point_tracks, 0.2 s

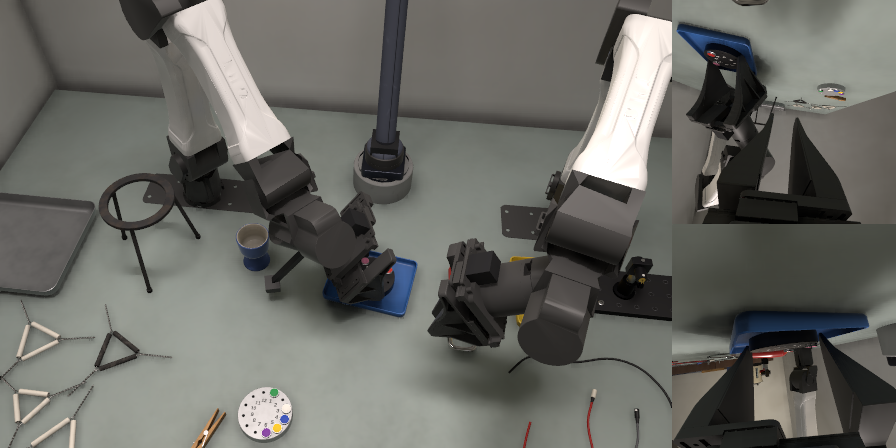R 49 77 911, 75 26 61, -26 -73 63, 75. L 127 121 747, -77 20 60, -29 73 -62, 23. Camera 769, -1 -64 -77
0: (305.1, 255.9, 0.839)
1: (377.5, 300.3, 0.881)
2: (359.0, 250.3, 0.942)
10: (533.7, 310.5, 0.675)
11: (435.3, 336.8, 0.734)
12: (442.0, 307.2, 0.761)

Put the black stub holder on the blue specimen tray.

0: (305.3, 256.2, 0.839)
1: (377.7, 300.7, 0.881)
2: (359.2, 250.7, 0.941)
10: (533.7, 310.7, 0.675)
11: (435.2, 336.9, 0.734)
12: (441.9, 307.4, 0.761)
